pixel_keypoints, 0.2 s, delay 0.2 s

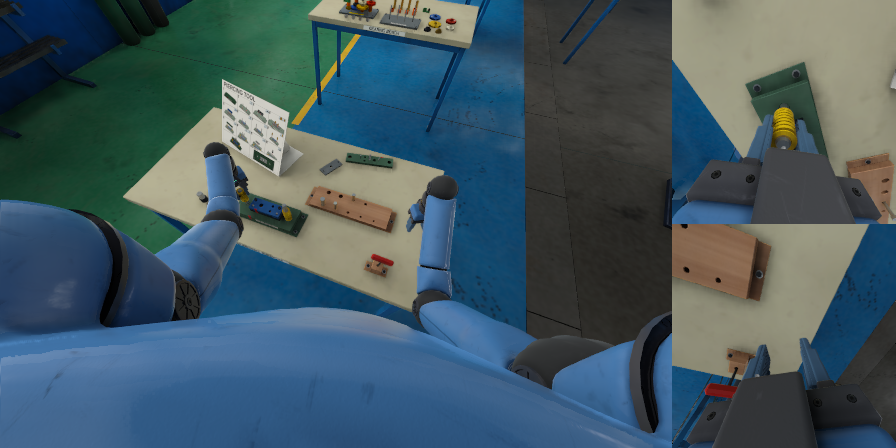R 291 9 811, 0 47 88, 99 -11 6, 44. L -395 -126 941, 0 48 88, 78 -55 30, 31. Base. Camera 875, 0 -47 -88

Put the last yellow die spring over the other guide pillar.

R591476500 L398434536412457530404464534 B500500500
